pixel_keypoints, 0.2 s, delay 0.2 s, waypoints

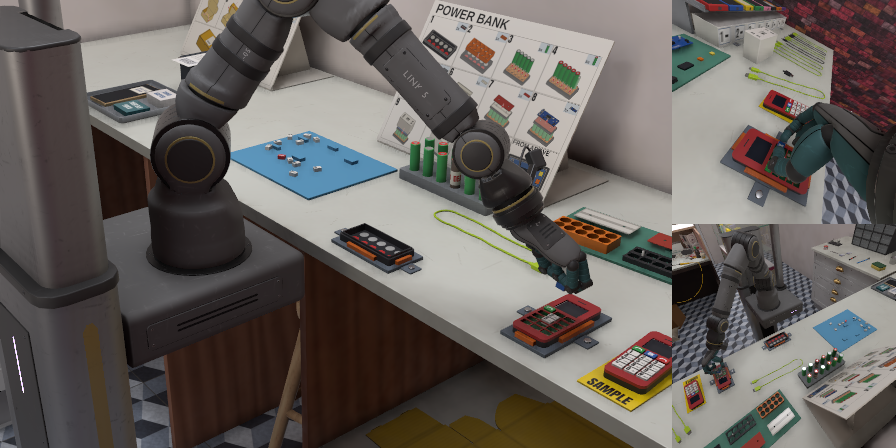R 297 81 1163, 24 72 65, 58 43 -69, 4, tips 14 26 91, 15 48 92, 6 36 58. Base. Camera 640, 0 -90 -44

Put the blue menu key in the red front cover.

R717529510719620508730631511t500503499i500497499m500500500 B500500500
